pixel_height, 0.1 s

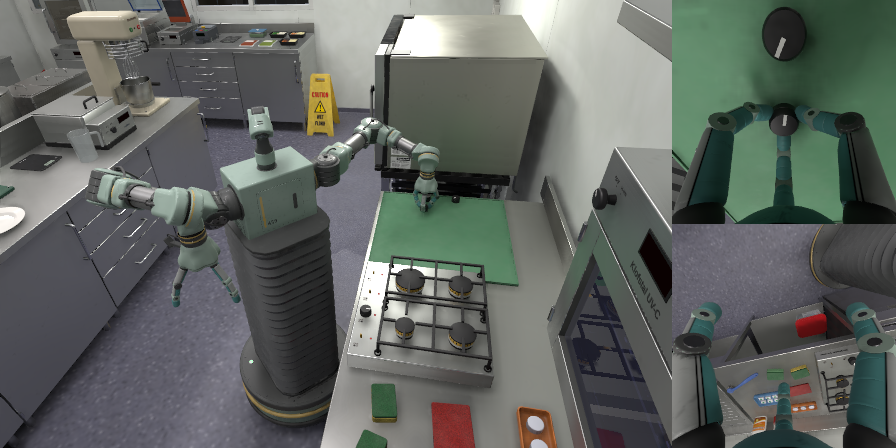R -344 728 736, 0 100 0, 84 0 54, 142, tips 0 -82 147, 71 41 147, -71 41 147. L 332 1052 1511, 0 100 0, 98 0 21, 29, tips 0 23 145, 20 -11 145, -19 -11 145. Base. Camera 1080, -3 60 80, 100 5 0

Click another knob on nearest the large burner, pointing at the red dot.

R209286352500500500500 L423204037500500500484t500467480i460522467m539523467 B500500500
